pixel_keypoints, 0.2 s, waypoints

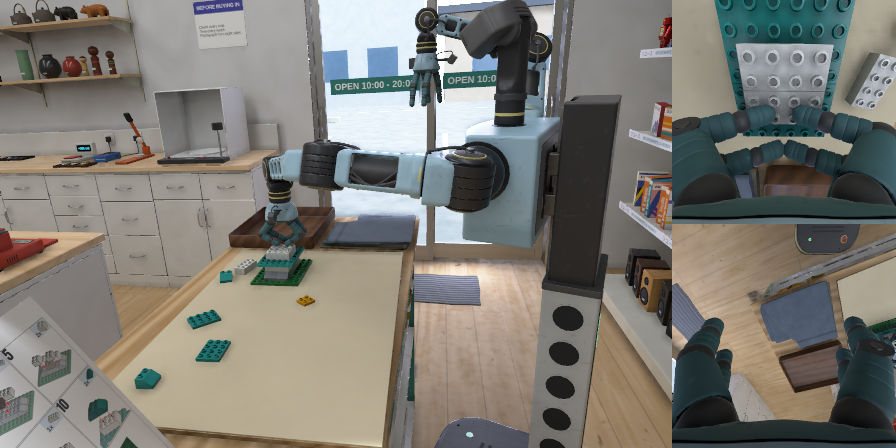R 272 -373 1378, 6 95 31, -53 29 -80, 112, tips 19 -66 131, 19 66 131, -19 66 131, -19 -66 131. L -141 65 1259, 5 95 31, -98 -1 19, 12, tips 19 14 107, 19 -14 107, -19 -7 105, -19 7 105. Base. Camera 518, -6 -95 -31

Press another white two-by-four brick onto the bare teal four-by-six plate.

R588252501595312501579317501 L443470499445532499452533501t500497500i500505499m500501500r500499499
